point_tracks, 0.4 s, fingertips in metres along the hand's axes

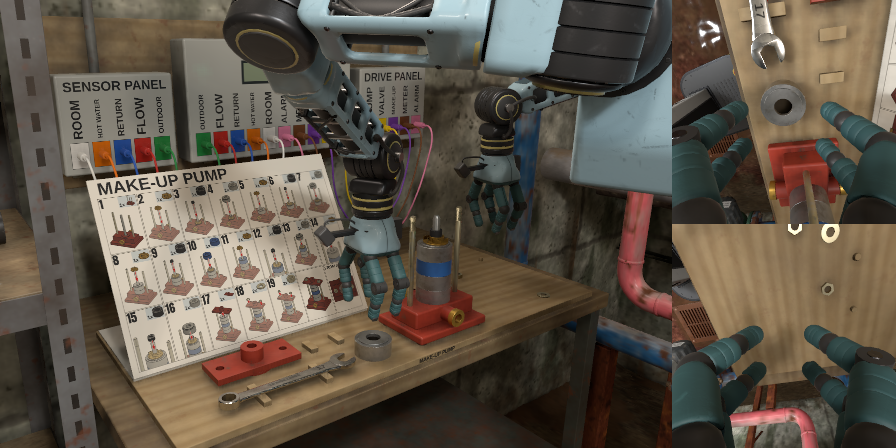R 307 -5 1148, 6 95 30, -43 -25 87, 33, tips 18 -25 131, 19 25 131, -19 25 132, -19 -24 131. L 53 115 900, 0 96 27, -46 -24 85, 59, tips 19 38 131, 19 -37 131, -19 -37 131, -19 38 131. Base. Camera 464, 0 -96 -28
0: (495.6, 159.1, 1.111)
1: (503.2, 223.7, 1.125)
2: (485.1, 216.9, 1.170)
3 thumb: (0.018, -0.025, 0.131)
4 index: (0.019, 0.025, 0.131)
5 middle: (-0.019, 0.025, 0.132)
6 ring: (-0.019, -0.024, 0.131)
10: (371.2, 222.4, 0.868)
11: (357.3, 290.0, 0.934)
12: (383.9, 308.1, 0.867)
13 thumb: (0.019, 0.038, 0.131)
14 index: (0.019, -0.037, 0.131)
15 middle: (-0.019, -0.037, 0.131)
16 ring: (-0.019, 0.038, 0.131)
base: (0.000, 0.000, 0.000)

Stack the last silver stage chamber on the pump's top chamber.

0: (521.7, 167.2, 1.143)
1: (528.8, 229.5, 1.162)
2: (503.4, 224.4, 1.194)
3 thumb: (0.018, -0.024, 0.132)
10: (374.8, 237.8, 0.878)
11: (360.6, 302.9, 0.945)
12: (387.3, 322.4, 0.878)
14 index: (0.019, -0.038, 0.131)
15 middle: (-0.019, -0.038, 0.131)
